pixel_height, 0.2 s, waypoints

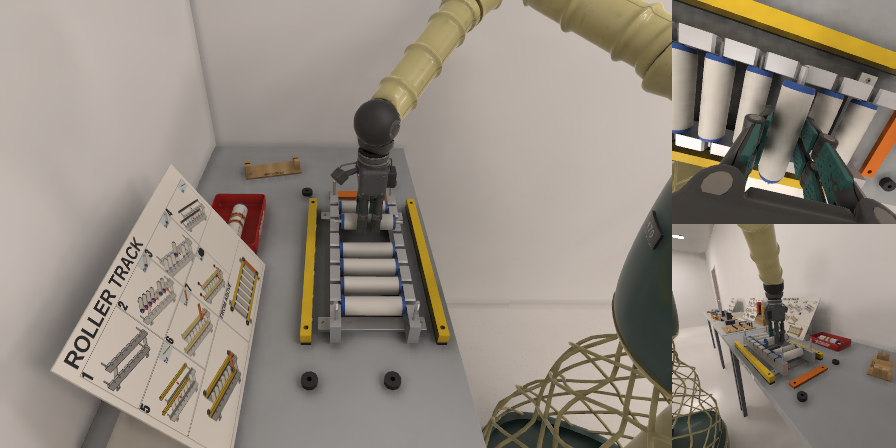R 81 573 723, -1 100 0, -1 0 100, 34. Base. Camera 665, 1 63 77, 100 -2 0

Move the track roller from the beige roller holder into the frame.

R366220087500500500466 B500500500
